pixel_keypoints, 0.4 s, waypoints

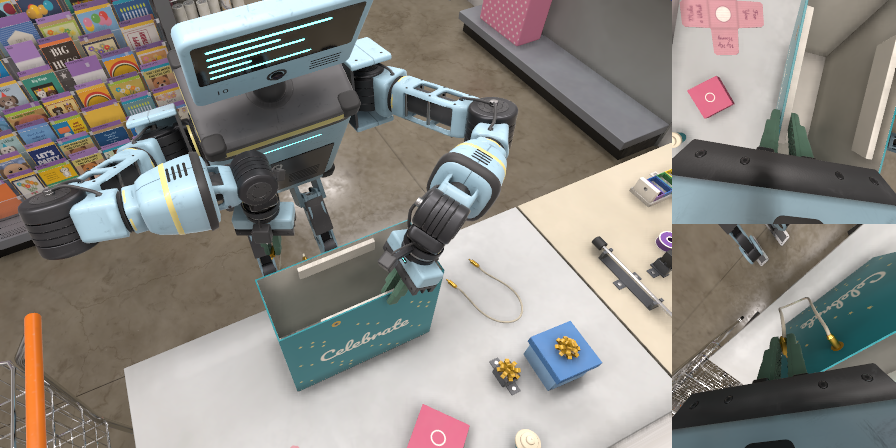R -130 49 942, 5 61 79, 100 0 -6, 10. L 105 132 872, -31 70 65, -40 -71 57, 13. Base. Camera 1043, -5 -61 -79

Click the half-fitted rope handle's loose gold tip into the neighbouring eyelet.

R481452518481510515491507519 L580540500552596496556608504
